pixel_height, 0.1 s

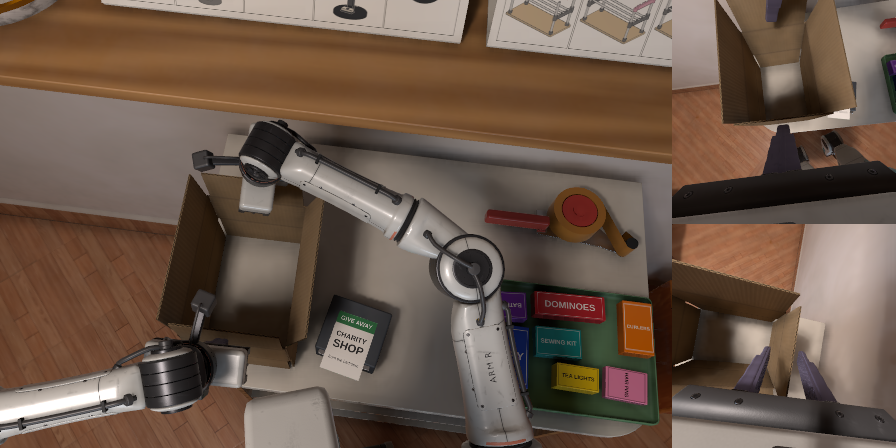R -138 962 463, -20 95 24, 10 -22 97, 50. L -173 954 188, 3 95 32, 99 1 -10, 0. Base. Camera 1239, 1 92 38, 100 -1 0

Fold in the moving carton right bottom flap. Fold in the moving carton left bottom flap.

R249199276489499503500 L222333282500500499500 B500500500
